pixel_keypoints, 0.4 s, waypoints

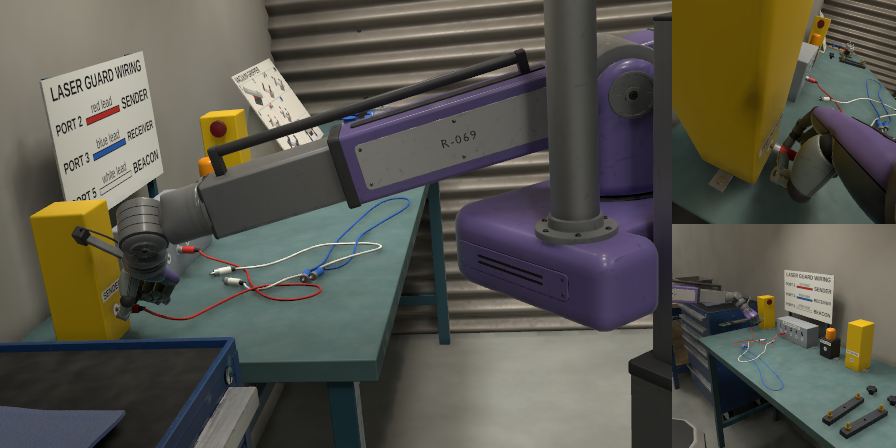R -324 143 1323, -32 89 34, 15 -31 94, 0, tips 18 36 104, 19 59 104, 7 32 70, -8 29 64, -17 31 57. Base. Camera 527, -11 -95 -29

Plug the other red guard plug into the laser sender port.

R308535500286640499292630502t503518488i505481486m500501501r499500498l501500501 B500500500
